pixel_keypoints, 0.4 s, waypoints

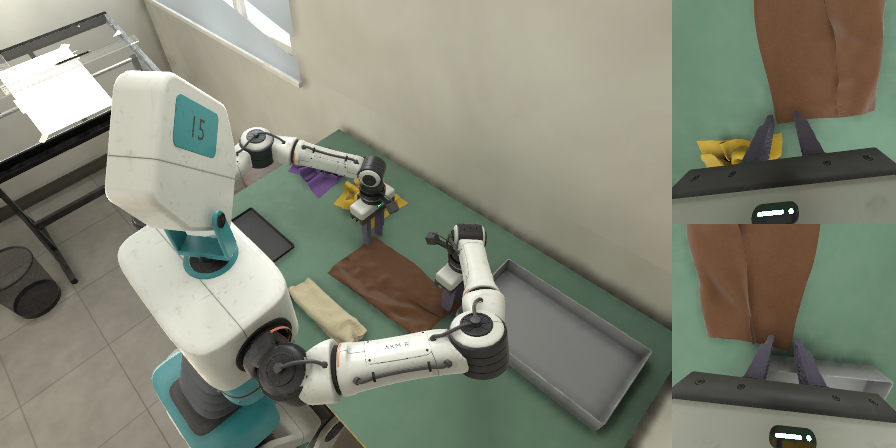R 304 198 1120, 8 65 76, 75 -53 38, 37. L 110 36 1277, 7 65 76, -73 55 -40, 37. Base. Camera 1025, -7 -65 -76

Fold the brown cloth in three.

R621576507608623507622604507 L535479506529528506542511506 B500500500
